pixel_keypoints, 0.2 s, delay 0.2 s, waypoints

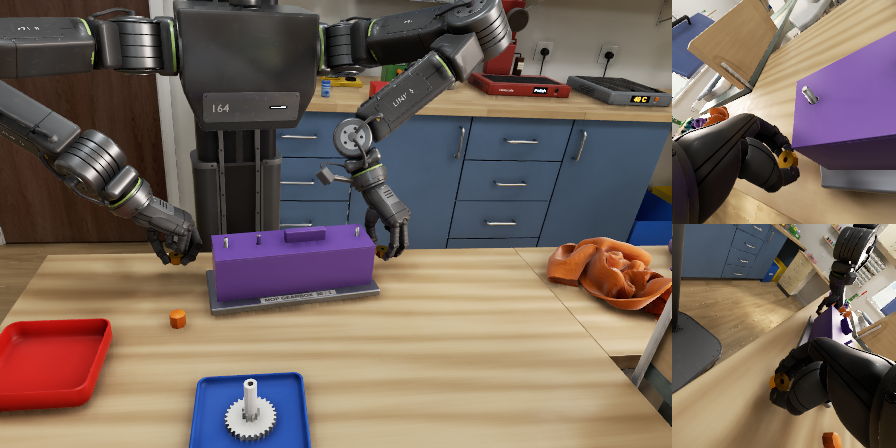R -263 54 812, -7 88 47, 95 -9 30, 16, tips 12 26 104, 20 56 105, 5 53 105, -8 36 47, -18 35 43. L 82 47 881, -7 88 47, -76 -35 55, 16, tips 13 -24 104, 20 -53 105, 5 -54 105, -9 -36 47, -18 -35 43. Base. Camera 481, 7 -88 -47

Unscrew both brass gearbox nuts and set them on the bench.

R334466514327566512354561514t500496500i501504500m501504500r500500500l501499501 L551462513534546515553560511t500504500i500496500m500496500r500500500l501502501 B500500500
